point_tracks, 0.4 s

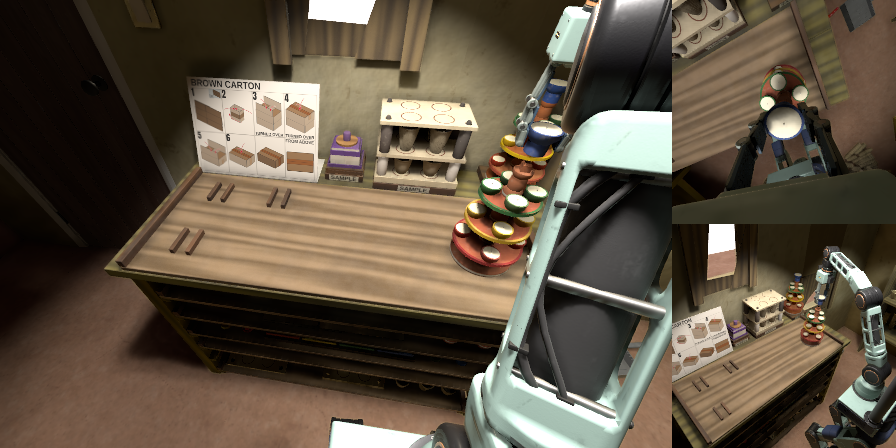R 368 -157 522, 0 71 71, 95 23 -23, 52. Base. Head 8 45. Camera 605, 0 -71 -71
0: (581.2, 61.2, 0.437)
1: (519.4, 132.0, 0.530)
2: (564.3, 138.3, 0.514)
base: (0.000, 0.000, 0.000)
head: (0.136, 0.786)

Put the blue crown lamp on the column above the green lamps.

0: (576.7, 68.4, 0.444)
1: (519.3, 137.4, 0.536)
2: (557.7, 143.0, 0.522)
head: (0.137, 0.788)
